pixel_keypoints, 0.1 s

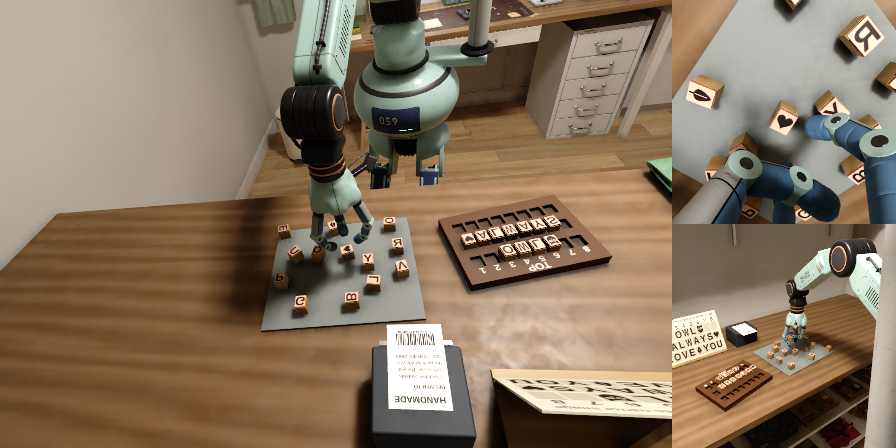R 15 21 657, 18 71 68, 19 66 -73, 40, tips 0 28 102, 23 14 147, -25 15 146. Camera 1356, -17 -71 -68

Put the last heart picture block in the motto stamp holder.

R495443507504500506510532507t500500499i501500500m500500500
